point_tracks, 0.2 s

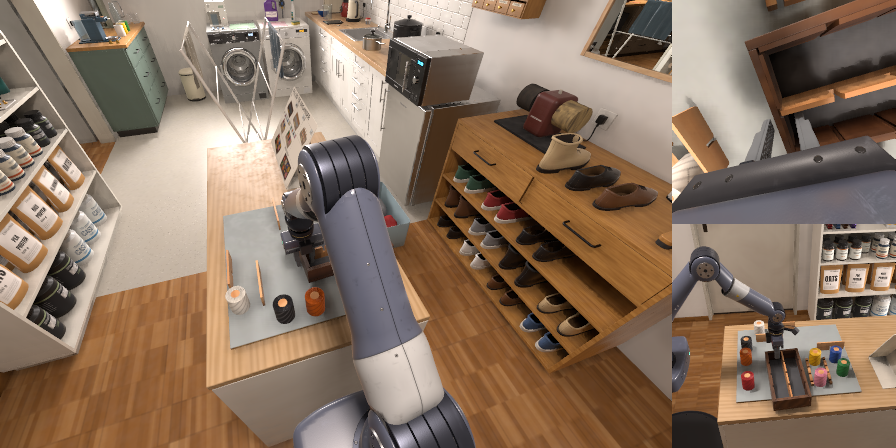R -94 109 872, 0 71 70, 93 -25 25, 32. Base. Camera 749, 0 -71 -70
0: (300.6, 231.5, 0.788)
1: (295.7, 261.4, 0.865)
2: (312.2, 256.5, 0.878)
base: (0.000, 0.000, 0.000)

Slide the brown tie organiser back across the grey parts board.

0: (300.8, 232.8, 0.791)
1: (295.9, 262.4, 0.869)
2: (312.3, 257.6, 0.882)
